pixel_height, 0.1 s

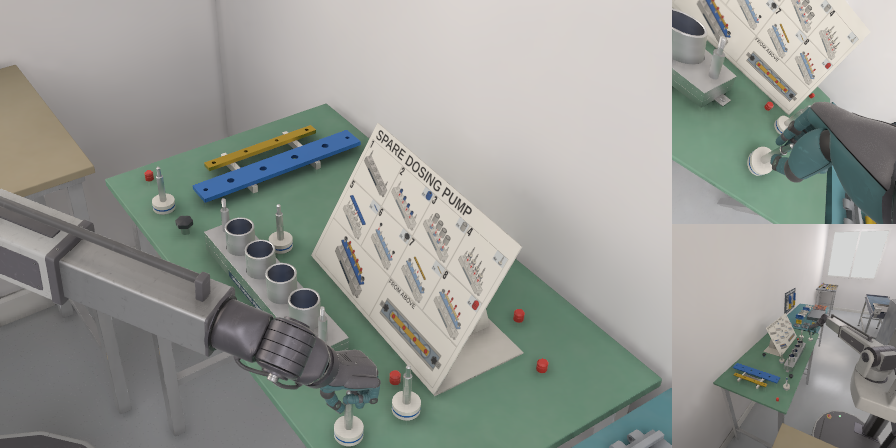R 7 1137 975, 1 100 0, 82 -1 57, 14, tips 16 35 123, 22 64 123, 4 64 123, -9 31 78, -18 32 70. Base. Camera 1220, -1 63 78, 100 1 0

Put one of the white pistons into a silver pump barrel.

R346401083500500500489t500506499i500492498m500495499r500500499l500500501 B500500500
